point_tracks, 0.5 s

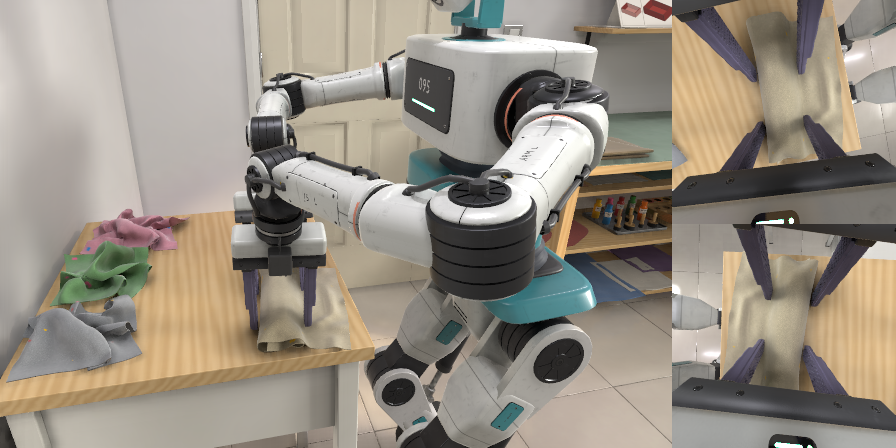R -99 106 861, 5 98 19, -99 7 -11, 72. L -86 147 772, -5 83 56, 99 -3 13, 72. Base. Camera 1270, 0 -91 -41
0: (273.5, 216.2, 0.839)
1: (304.8, 281.2, 0.866)
2: (252.1, 285.7, 0.856)
10: (278.5, 256.5, 0.704)
11: (309.3, 314.9, 0.778)
12: (250.4, 318.3, 0.766)
base: (0.000, 0.000, 0.000)

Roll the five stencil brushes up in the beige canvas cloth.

0: (273.5, 216.9, 0.840)
1: (303.9, 281.9, 0.867)
2: (252.9, 286.3, 0.857)
10: (278.2, 257.1, 0.705)
11: (307.9, 315.5, 0.778)
12: (251.0, 318.7, 0.766)
